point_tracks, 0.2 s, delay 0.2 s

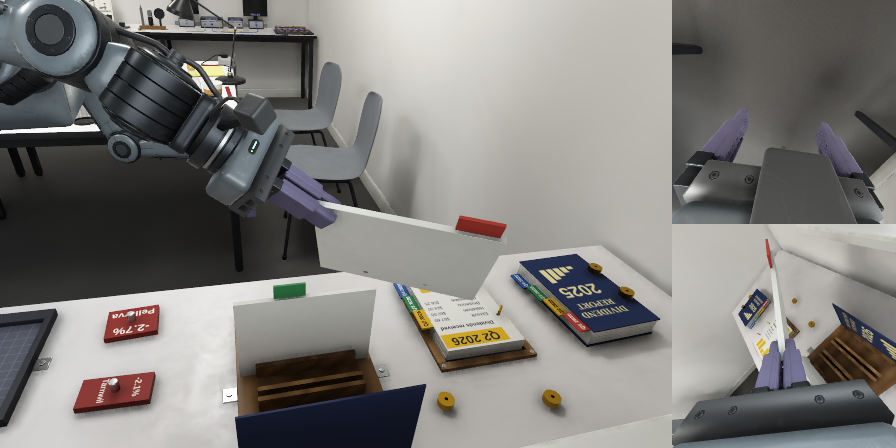R -14 -15 478, 76 50 40, -26 81 -52, 8. L -289 -60 1382, -5 86 52, 35 50 -79, 94. Base. Camera 1310, 5 -86 -52
0: (231.6, 149.4, 0.429)
1: (325.8, 200.4, 0.485)
2: (319.2, 219.7, 0.470)
10: (245.3, 171.3, 1.320)
11: (250.8, 213.0, 1.337)
12: (244.4, 196.9, 1.428)
base: (0.000, 0.000, 0.000)

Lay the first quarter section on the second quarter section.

0: (280.2, 157.6, 0.507)
1: (364.2, 199.3, 0.543)
2: (357.9, 212.7, 0.539)
10: (245.4, 171.3, 1.321)
11: (250.8, 213.0, 1.337)
12: (244.5, 196.9, 1.428)
